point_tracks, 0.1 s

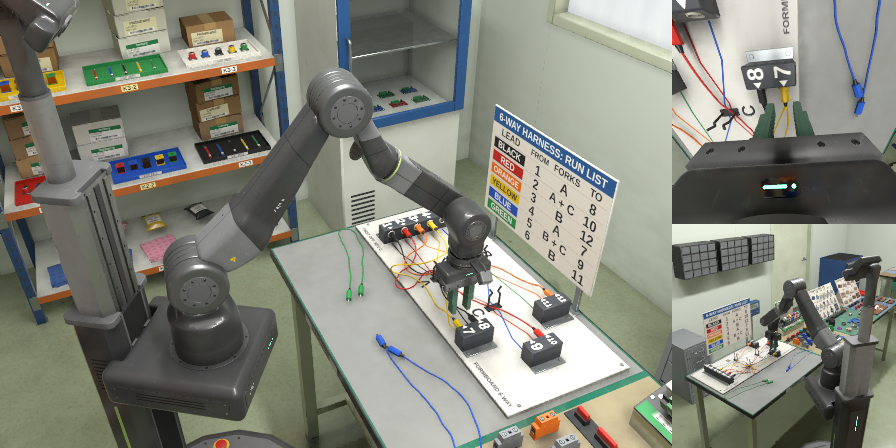R 274 180 1415, 3 83 56, -92 24 -30, 25. Base. Camera 1054, -4 -82 -56
0: (462.8, 261.5, 1.348)
1: (467.3, 301.5, 1.422)
2: (449.6, 307.3, 1.409)
base: (0.000, 0.000, 0.000)

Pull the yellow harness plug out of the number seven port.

0: (462.7, 265.2, 1.349)
1: (467.3, 305.3, 1.422)
2: (449.6, 311.0, 1.409)
